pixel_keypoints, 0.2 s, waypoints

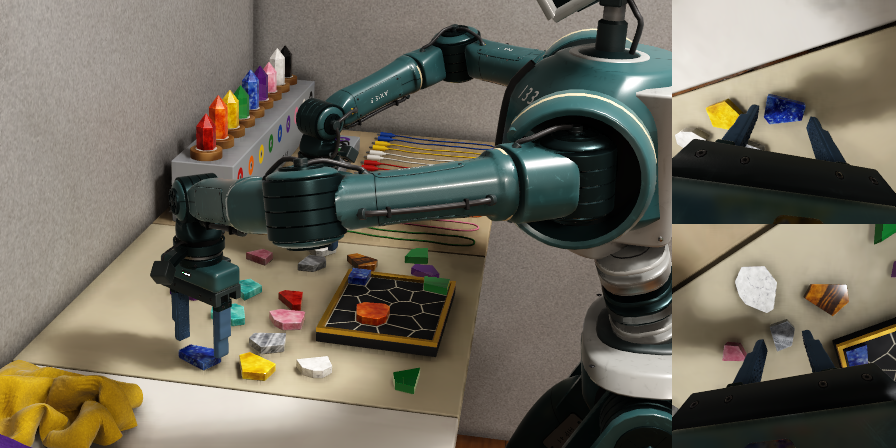R -33 26 1813, -4 94 35, 92 17 -36, 50. L -187 160 1494, -2 94 35, -76 -25 60, 68. Base. Camera 715, 3 -94 -35

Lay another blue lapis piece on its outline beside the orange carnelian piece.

R482421500461516500498527500 L364559502344663502387693502 B499500500
